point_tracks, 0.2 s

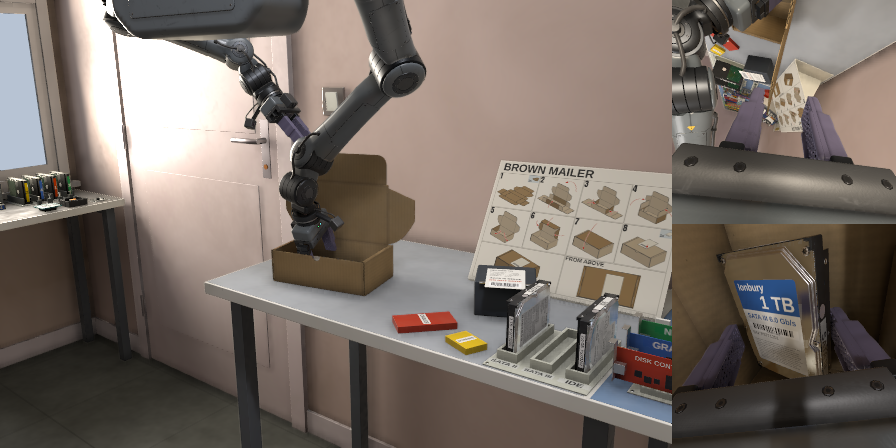R -35 84 1551, 23 78 57, -43 61 -66, 87. L -84 -217 1607, 60 76 -23, 49 -12 86, 40. Base. Camera 1307, -3 -97 -25
0: (307.8, 218.7, 1.482)
1: (330.1, 243.5, 1.587)
2: (310.4, 272.0, 1.516)
10: (274.1, 102.9, 1.635)
11: (307.9, 137.0, 1.633)
12: (295.2, 137.0, 1.581)
base: (0.000, 0.000, 0.000)

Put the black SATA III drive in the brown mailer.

0: (310.1, 219.1, 1.492)
1: (331.4, 246.3, 1.595)
2: (309.7, 274.0, 1.515)
10: (274.1, 102.8, 1.635)
11: (307.9, 136.9, 1.633)
12: (295.3, 137.0, 1.581)
